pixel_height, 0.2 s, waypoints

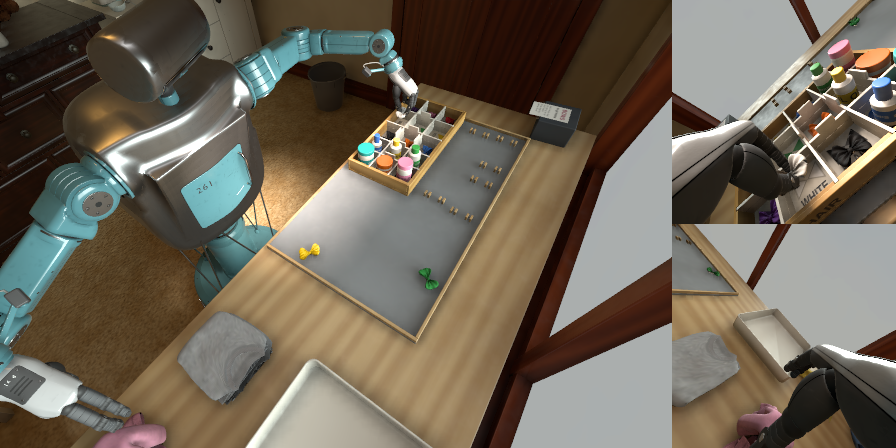R -419 551 79, 0 100 0, 90 0 -44, 96, tips 15 -12 123, 21 106 124, 4 106 125. L 184 684 962, 0 100 0, -81 0 58, 0, tips 16 -37 125, 16 -58 126, 7 -44 66. Base. Camera 763, -5 81 59, 100 7 0

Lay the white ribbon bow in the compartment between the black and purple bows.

R094397212500501500500t500500500 L401116055499500500500t501495499i500505498m500500500 B500500500
